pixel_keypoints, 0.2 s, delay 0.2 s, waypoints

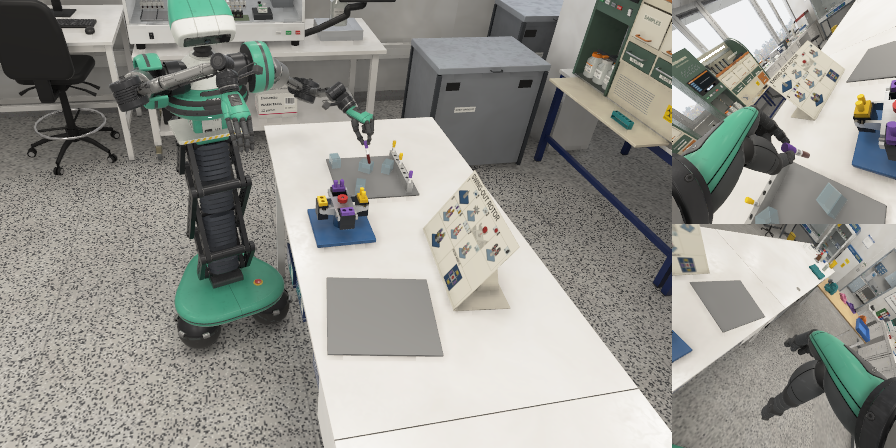R -278 -258 1601, -5 79 61, 46 56 -69, 96, tips 15 -12 123, 21 106 124, 4 106 125, -13 107 122, -28 104 102. L 114 -316 2038, 20 90 39, -80 -8 59, 3, tips 15 -34 124, 16 -59 126, 7 -45 62, -10 -42 56, -22 -42 51. Base. Camera 1245, 5 -79 -61

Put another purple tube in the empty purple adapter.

R405315500401358500414384500 L510343462515390461518390464t501488496i502512496m500500500r500500500l501501500 B500500500
